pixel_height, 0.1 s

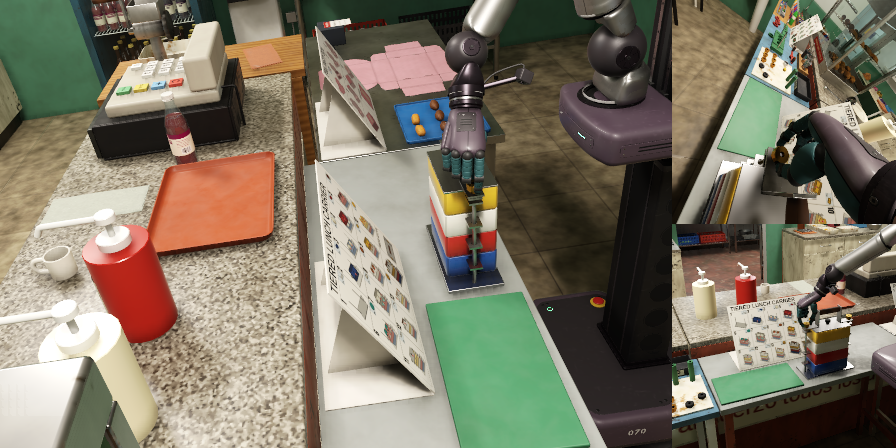R 175 621 988, 0 100 0, -20 0 -98, 9, tips 8 29 124, 22 63 125, 7 43 71, -10 40 64, -21 40 57. Base. Camera 872, -7 56 82, 99 13 0

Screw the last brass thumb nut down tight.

R473182251500500500491t510512497i496489497m500500500r500500500l500500500 B500500500
